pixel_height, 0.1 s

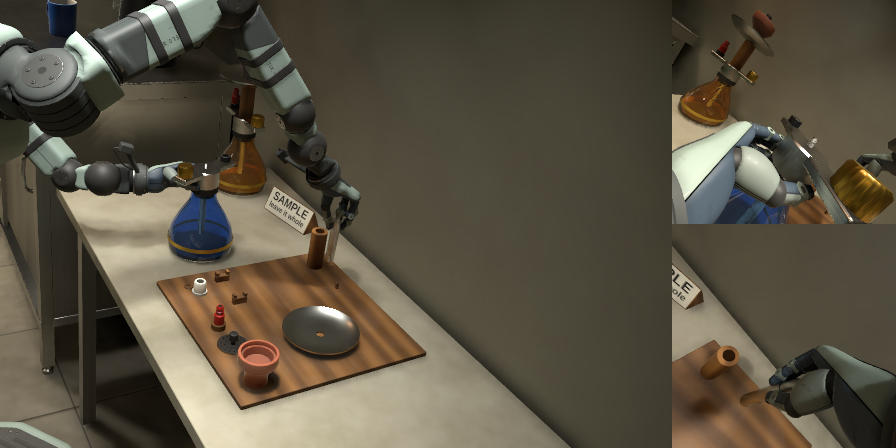R 102 681 1298, 1 100 -1, 85 0 52, 8, tips 13 28 105, 20 45 106, 5 52 106, -8 35 48. L -170 678 1396, 92 0 -40, -40 1 -92, 50, tips 14 -6 105, 18 -69 106, 4 -69 105, -10 -67 102. Base. Camera 834, 7 46 88, 99 -15 0

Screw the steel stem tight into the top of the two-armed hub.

R323207178500463500492t503522491i497489495m499487494r500500500 L203183150499500502485t502463491i498519497m500512497r500505499 B500500500
